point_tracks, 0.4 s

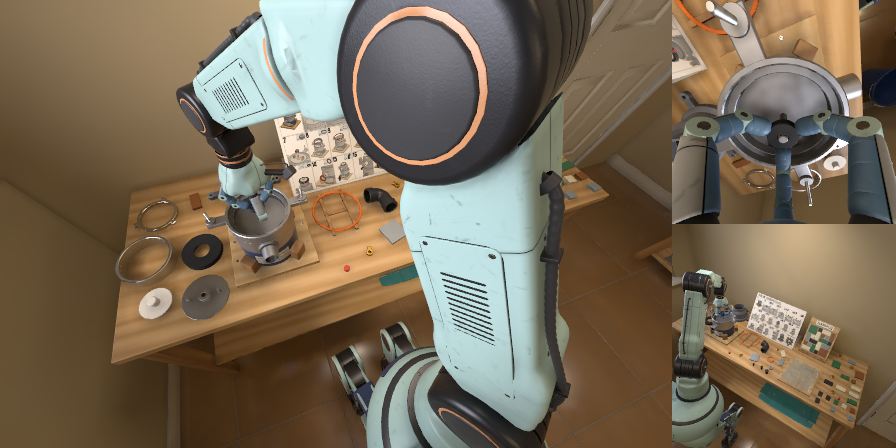R -180 -36 585, -1 55 83, -51 72 -48, 30, tips 0 -24 132, 20 10 132, -20 10 132. Base. Camera 637, 0 -55 -83
0: (240.7, 168.8, 0.485)
1: (263.3, 199.7, 0.597)
2: (249.0, 214.7, 0.574)
3: (0.000, -0.024, 0.132)
4: (0.020, 0.010, 0.132)
5: (-0.020, 0.010, 0.132)
base: (0.000, 0.000, 0.000)

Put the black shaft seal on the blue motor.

0: (242.3, 172.7, 0.494)
1: (262.2, 204.7, 0.602)
2: (252.5, 214.9, 0.586)
3: (0.000, -0.022, 0.131)
4: (0.019, 0.008, 0.131)
5: (-0.017, 0.009, 0.131)
